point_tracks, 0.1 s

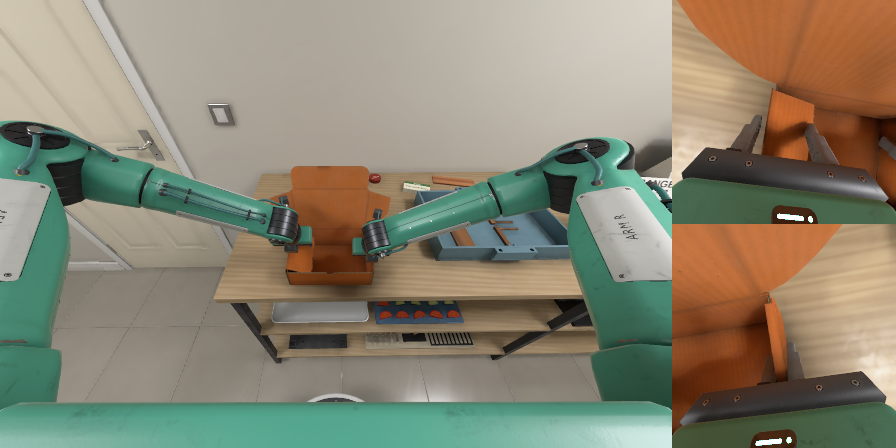R 105 99 756, 0 31 95, 100 0 0, 9. L -121 62 722, 3 29 96, 100 -2 -3, 64. Base. Head 0 46. Camera 1494, 0 -70 -72
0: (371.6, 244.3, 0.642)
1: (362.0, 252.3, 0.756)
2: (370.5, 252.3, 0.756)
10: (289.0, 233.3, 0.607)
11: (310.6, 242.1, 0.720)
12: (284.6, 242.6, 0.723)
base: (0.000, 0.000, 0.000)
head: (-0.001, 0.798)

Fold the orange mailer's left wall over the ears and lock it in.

0: (371.4, 247.7, 0.651)
1: (363.3, 253.8, 0.766)
2: (369.1, 253.8, 0.766)
10: (290.5, 233.1, 0.610)
11: (310.5, 242.1, 0.725)
12: (284.4, 242.1, 0.725)
